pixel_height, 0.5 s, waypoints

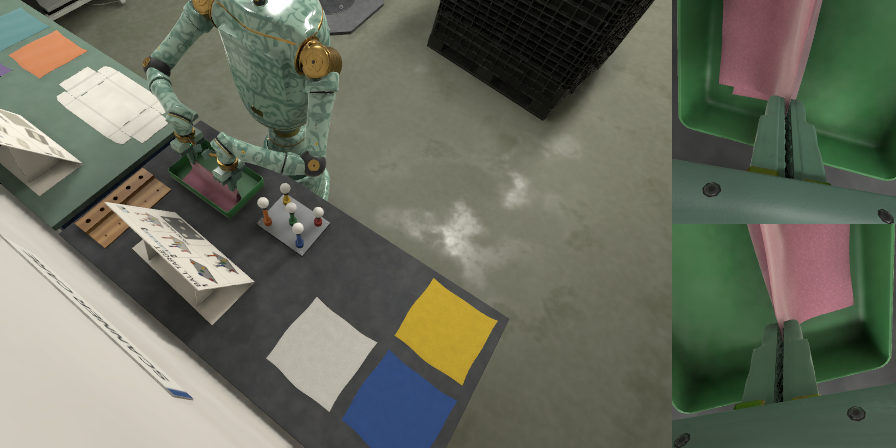R -502 1153 888, -6 100 -8, -59 -10 -80, 2. L -337 1153 767, -7 99 -10, 58 12 80, 2. Base. Camera 1227, 3 88 47, 100 -4 0

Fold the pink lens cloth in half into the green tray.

R201159043486500510498 L238186044486500510498
